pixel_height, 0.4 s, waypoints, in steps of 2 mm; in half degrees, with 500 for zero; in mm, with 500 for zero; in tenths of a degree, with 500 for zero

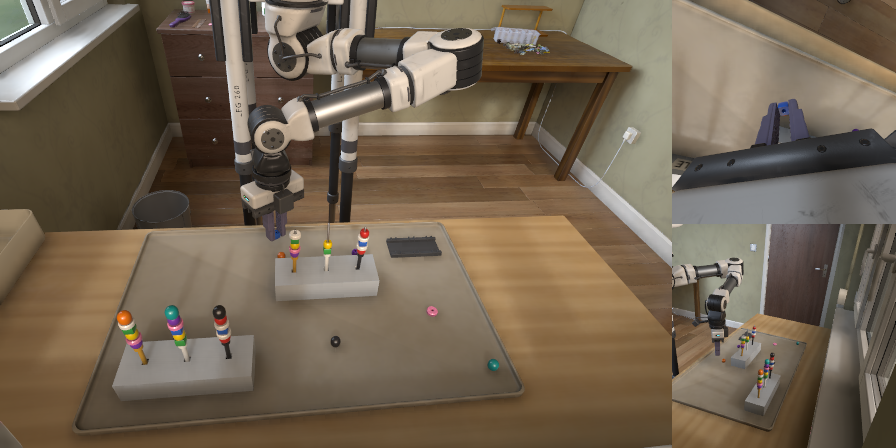R -96 527 612, 0 100 0, 76 0 65, 14. Base. Camera 1366, 3 63 77, 100 -5 0

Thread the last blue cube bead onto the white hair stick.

R298216457500534501486 B499500500
